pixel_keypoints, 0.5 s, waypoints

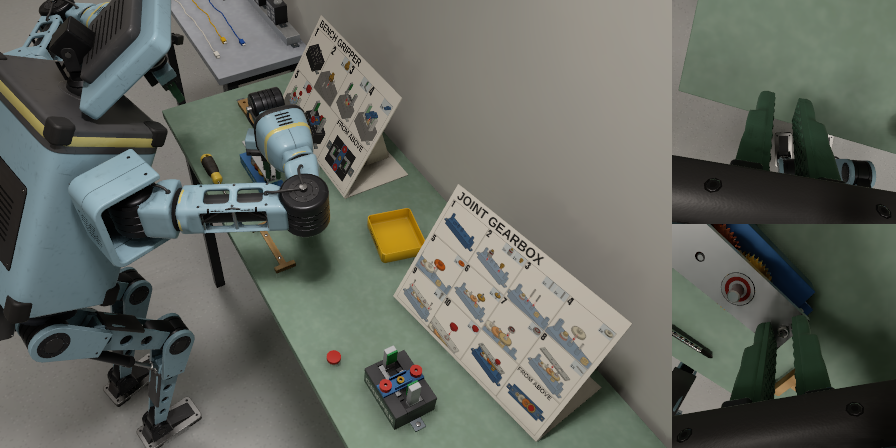R -155 -126 1609, 0 67 74, 100 6 -6, 14. L -432 -351 1777, 26 52 81, 54 62 -57, 15. Base. Camera 1184, 0 -68 -74

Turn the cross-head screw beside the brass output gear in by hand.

R433367500433429494441417507 L321259500 B500500500
